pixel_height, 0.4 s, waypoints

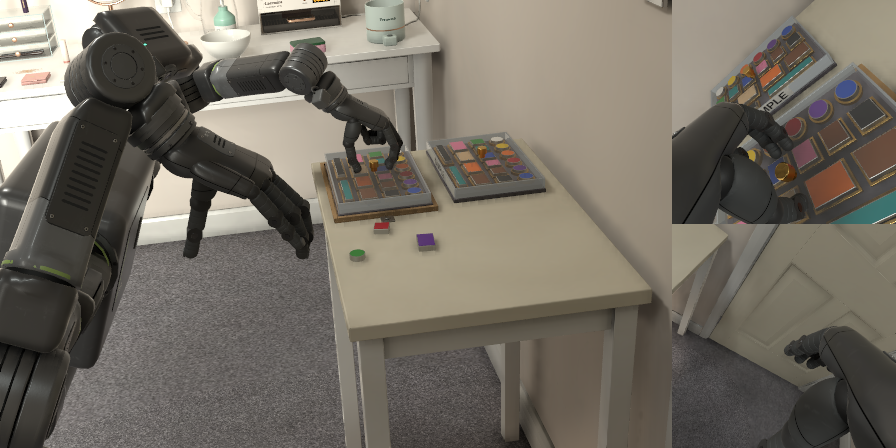R -130 421 836, 0 100 0, 100 0 2, 96, tips 15 -12 123, 21 106 124, 4 106 125, -13 107 122, -28 104 102. L 17 633 1548, 3 100 2, -99 3 -11, 44, tips 15 -18 125, 23 -77 125, 6 -77 125, -10 -40 66, -21 -39 59. Base. Camera 684, -4 44 90, 100 8 0

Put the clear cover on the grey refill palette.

R245242263500500500500 L370148079500500500499t500500500i500500500m500499500r500500500l500500500 B500500500
